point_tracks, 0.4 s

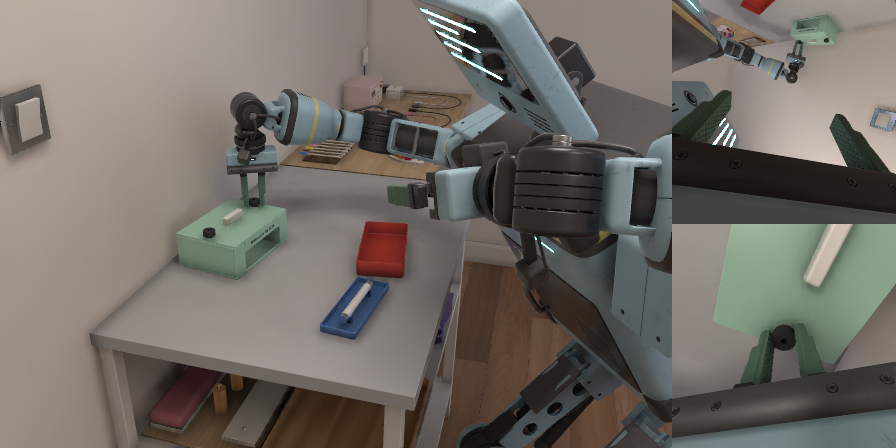R -188 -56 1498, 1 90 43, -98 8 -17, 24. L 123 -41 734, -28 -7 96, -95 14 -27, 110. Base. Camera 683, 0 -90 -43
0: (249.9, 148.7, 1.447)
1: (262.7, 197.8, 1.502)
2: (243.4, 199.3, 1.494)
10: (500.5, 188.8, 0.620)
11: (390.7, 193.7, 0.717)
12: (495.6, 179.3, 0.752)
base: (0.000, 0.000, 0.000)

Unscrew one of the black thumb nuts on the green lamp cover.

0: (249.6, 148.7, 1.447)
1: (255.7, 196.9, 1.507)
2: (250.3, 199.9, 1.491)
10: (500.1, 188.5, 0.620)
11: (390.4, 193.5, 0.717)
12: (495.3, 179.1, 0.752)
